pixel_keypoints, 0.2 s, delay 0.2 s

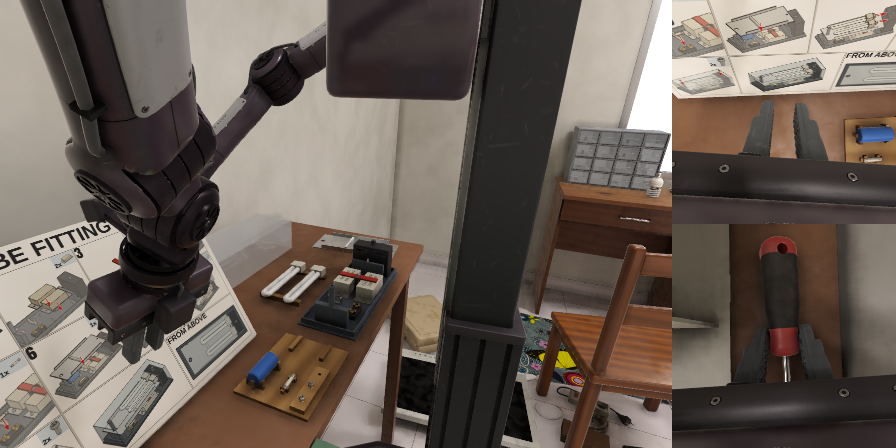R -398 177 746, -29 95 -10, -92 -25 28, 27. L -224 140 440, -38 76 52, 52 -29 80, 18. Base. Camera 454, 2 -94 -35

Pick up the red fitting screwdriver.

R321501482306593483292585479 L322571500322665500292691500 B500500500
